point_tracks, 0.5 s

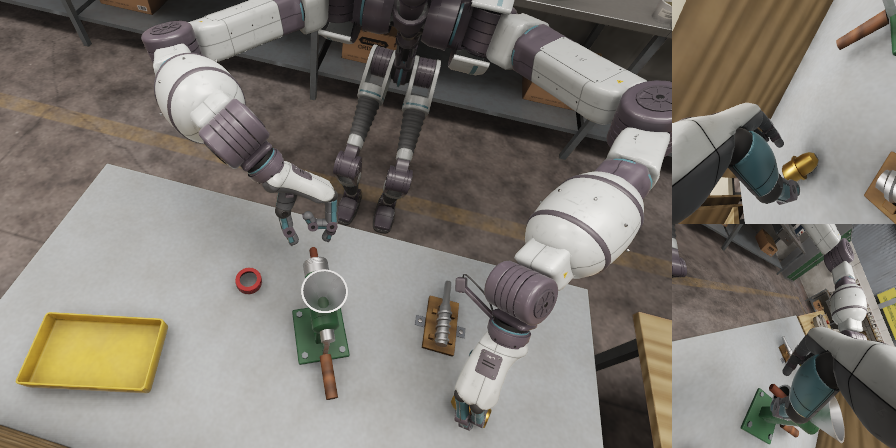R -51 22 775, -1 83 55, 99 -8 14, 27, tips 22 25 153, 22 91 154, 9 54 93. L 266 333 737, 23 69 69, 56 -67 48, 42, tips 22 -15 153, 22 -101 155, 8 -54 93. Base. Camera 1659, 7 -54 -84
0: (307.4, 179.7, 0.709)
1: (297.4, 235.0, 0.772)
2: (321.2, 232.9, 0.778)
3: (0.022, 0.025, 0.153)
4: (0.022, 0.091, 0.154)
5: (0.009, 0.054, 0.093)
10: (477.2, 373.2, 0.654)
11: (482.5, 385.7, 0.752)
12: (469.6, 415.3, 0.722)
13: (0.022, -0.015, 0.153)
14: (0.022, -0.101, 0.155)
15: (0.008, -0.054, 0.093)
base: (0.000, 0.000, 0.000)

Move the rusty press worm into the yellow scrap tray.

0: (307.3, 179.7, 0.709)
1: (297.2, 235.1, 0.772)
2: (321.1, 233.0, 0.778)
3: (0.022, 0.024, 0.153)
5: (0.008, 0.055, 0.094)
10: (454.8, 371.5, 0.703)
11: (473.3, 390.9, 0.783)
12: (463.0, 414.5, 0.758)
13: (0.022, -0.022, 0.153)
14: (0.022, -0.092, 0.155)
15: (0.008, -0.054, 0.092)
